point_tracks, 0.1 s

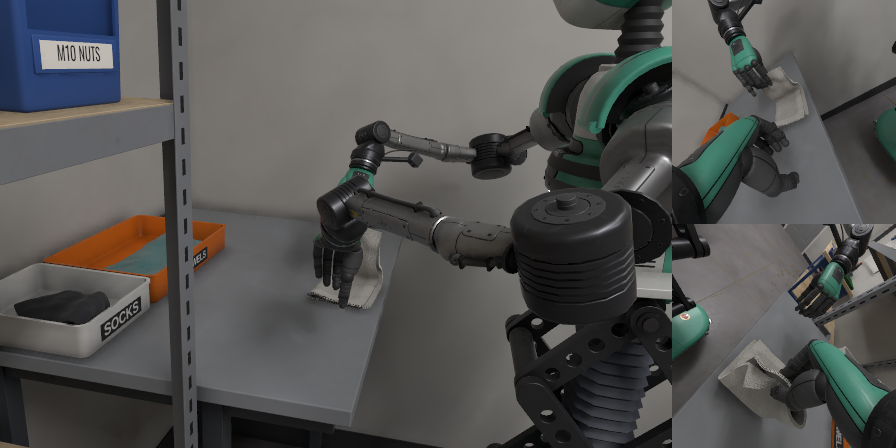R 34 25 1138, -20 91 36, -19 32 -93, 1, tips 18 33 126, 20 50 126, 4 47 125, -12 47 121, -28 90 109. L 12 111 904, -9 92 38, -1 38 -92, 41, tips 15 -19 125, 21 -75 125, 4 -75 126, -13 -75 122, -28 -77 109. Base. Camera 470, 5 -96 -29
0: (364.1, 180.9, 1.095)
1: (352.3, 233.1, 1.147)
2: (350.6, 236.5, 1.128)
3: (0.018, 0.033, 0.126)
4: (0.020, 0.050, 0.126)
5: (0.004, 0.047, 0.125)
6: (-0.012, 0.047, 0.121)
7: (-0.028, 0.090, 0.109)
10: (349.6, 223.4, 0.858)
11: (342.2, 299.1, 0.876)
12: (342.1, 280.9, 0.932)
13: (0.015, -0.019, 0.125)
14: (0.021, -0.075, 0.125)
15: (0.004, -0.075, 0.126)
16: (-0.013, -0.075, 0.122)
17: (-0.028, -0.077, 0.109)
base: (0.000, 0.000, 0.000)

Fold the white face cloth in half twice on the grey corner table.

0: (365.5, 179.1, 1.114)
1: (353.7, 231.1, 1.164)
2: (352.2, 234.1, 1.145)
3: (0.017, 0.051, 0.120)
4: (0.020, 0.039, 0.122)
5: (0.004, 0.046, 0.124)
6: (-0.013, 0.047, 0.122)
10: (349.7, 223.3, 0.858)
11: (342.3, 299.0, 0.876)
12: (342.2, 280.9, 0.932)
13: (0.015, -0.018, 0.124)
15: (0.004, -0.074, 0.125)
17: (-0.027, -0.077, 0.109)
